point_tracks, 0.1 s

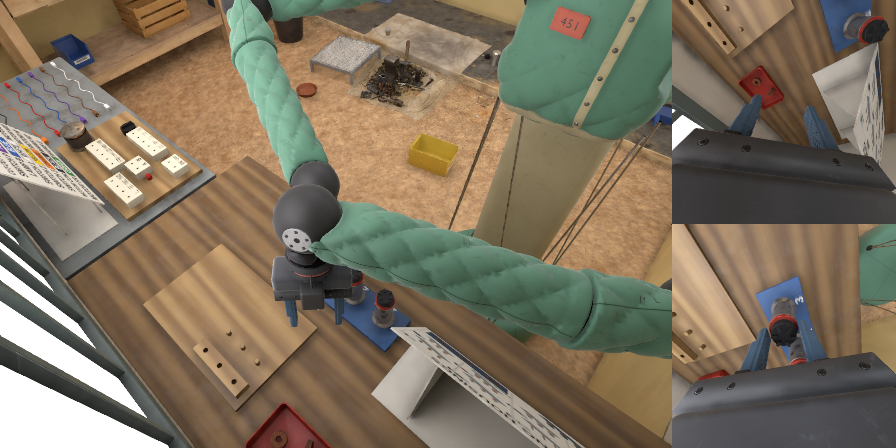R -26 58 900, 5 61 79, 77 -53 35, 41. L -32 149 655, 2 75 67, 100 -4 2, 60. Base. Camera 888, -5 -61 -79
0: (318.5, 215.3, 0.805)
1: (312.2, 257.0, 0.889)
2: (333.8, 241.8, 0.910)
10: (310.7, 264.9, 0.575)
11: (339.9, 314.5, 0.656)
12: (290.2, 316.8, 0.654)
base: (0.000, 0.000, 0.000)

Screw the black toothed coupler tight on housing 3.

0: (318.6, 215.0, 0.805)
1: (317.2, 260.1, 0.883)
2: (328.7, 238.8, 0.916)
10: (310.6, 265.0, 0.575)
11: (339.8, 314.5, 0.656)
12: (290.0, 316.8, 0.654)
